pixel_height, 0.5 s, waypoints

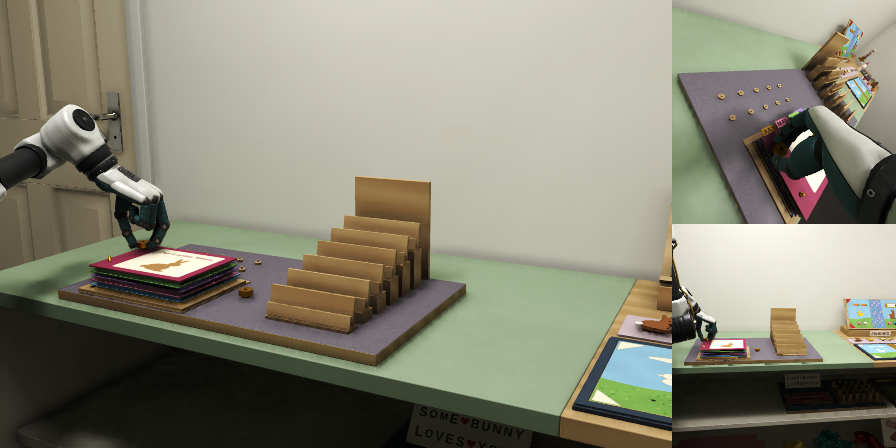R -344 318 1268, 0 100 1, 100 0 5, 16, tips 15 29 124, 24 60 126, 6 60 126, -10 42 58, -21 41 53. Base. Camera 400, 0 23 97, 100 1 0

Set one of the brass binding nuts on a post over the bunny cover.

R143240081499576500485t502510498i498494498m500493497r499500499l500501500 B500500500
